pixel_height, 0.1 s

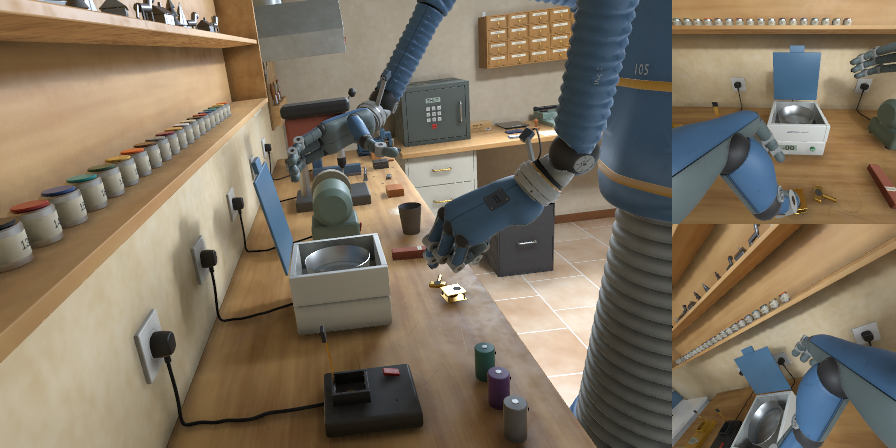R -13 266 1232, 3 47 -88, -100 0 -4, 154, tips 26 -51 172, 37 200 172, 7 201 173, -22 201 168. L 199 438 988, -19 86 48, 95 4 32, 41, tips 26 -29 198, 26 -121 200, 11 -70 120, -18 -64 106. Camera 555, -4 32 95, 99 12 0

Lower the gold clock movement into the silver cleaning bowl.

R342162289500500500500t500500500i500500500m500500499r500501500 L458268082496511494500t500500500i500500500m500500500r500500500
